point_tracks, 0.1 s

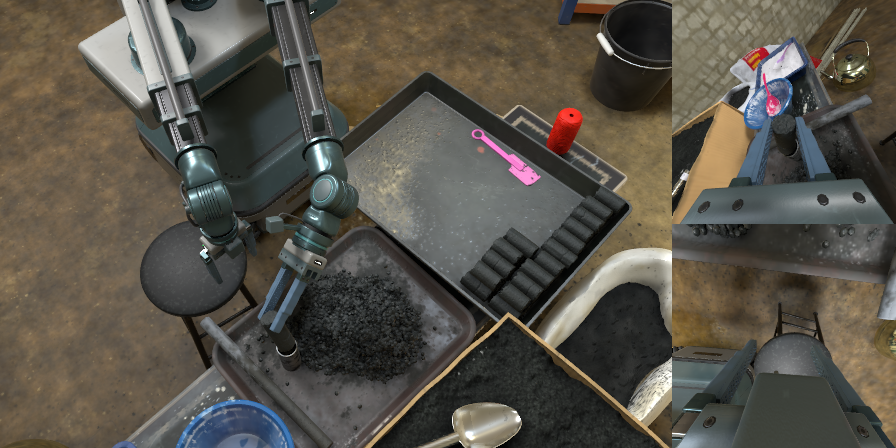R -208 83 1246, 4 50 86, -73 60 -32, 80. L -112 165 1042, -46 89 2, -57 -31 76, 33. Camera 1590, -4 -50 -86
0: (222.8, 235.1, 1.143)
1: (253.1, 248.4, 1.263)
2: (215.1, 278.7, 1.230)
10: (302.0, 256.9, 1.040)
11: (262.9, 312.1, 1.062)
12: (277.8, 325.4, 1.022)

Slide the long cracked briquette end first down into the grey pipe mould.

0: (222.9, 234.9, 1.143)
1: (253.1, 248.3, 1.262)
2: (215.2, 278.6, 1.230)
10: (302.4, 257.7, 1.039)
11: (263.0, 313.0, 1.060)
12: (278.8, 326.2, 1.024)
